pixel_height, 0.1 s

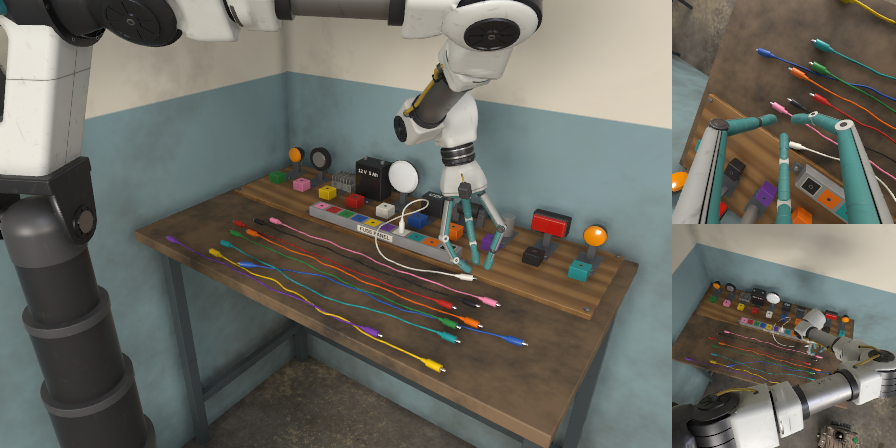R 266 528 858, 22 96 -18, -75 28 60, 26, tips 0 -20 200, 17 10 200, -17 10 200. Base. Camera 608, -1 46 89, 100 1 0

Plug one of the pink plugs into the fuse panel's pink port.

R475273057499497499501t500500500i500500500m500500500 B500500500
